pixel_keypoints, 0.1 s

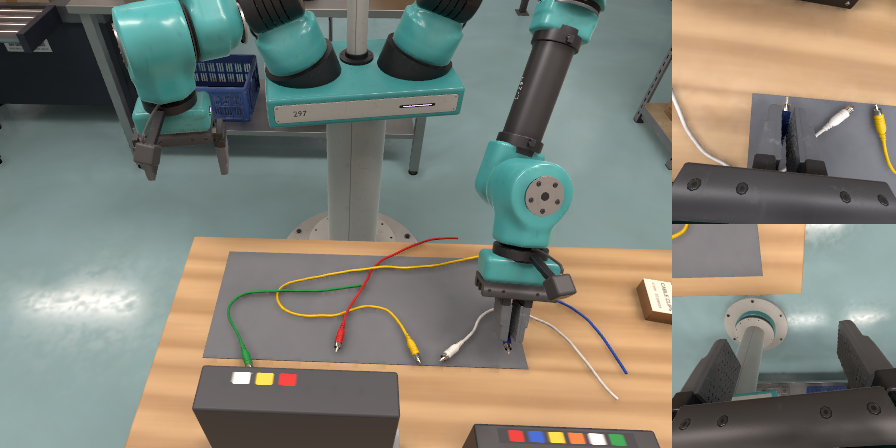R -219 -89 710, 0 70 72, -99 9 -8, 94. L 236 142 659, -7 98 20, -99 -8 7, 9. Camera 1425, 0 -70 -72

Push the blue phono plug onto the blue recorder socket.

R332300500 L686538447668671448683672449
